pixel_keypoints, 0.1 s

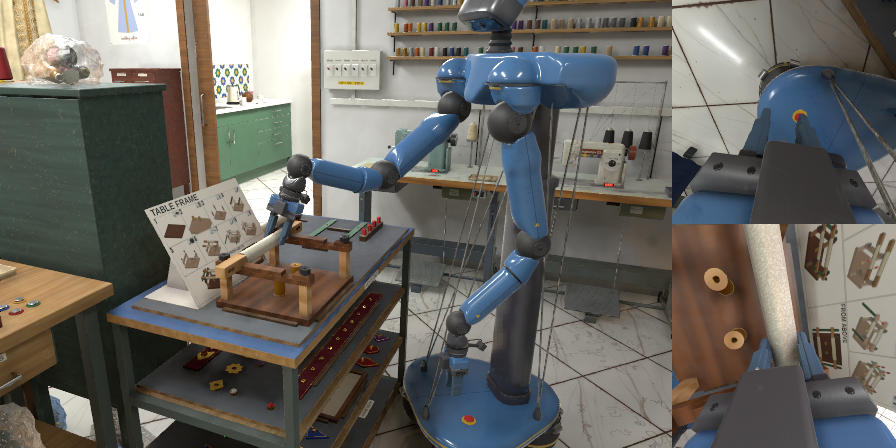R -180 41 1530, -34 93 14, -89 -36 28, 37. L 367 511 1617, 0 95 30, -12 -30 94, 38. Base. Camera 1436, 0 -95 -30

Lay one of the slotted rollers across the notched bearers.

R452464500449527499428513502 L618691500 B500500500
